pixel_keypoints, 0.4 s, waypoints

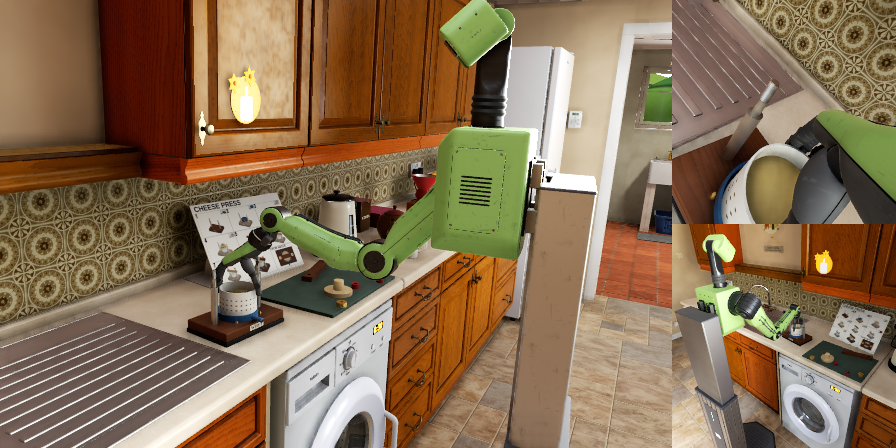R -263 176 1445, -2 98 21, -99 -5 15, 96, tips 15 -14 121, 21 107 124, 4 103 126, -12 99 122. Base. Camera 605, 4 -97 -22

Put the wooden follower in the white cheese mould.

R399504493421573493379569492t500501501i500502499m500505499r500510499 B500500500
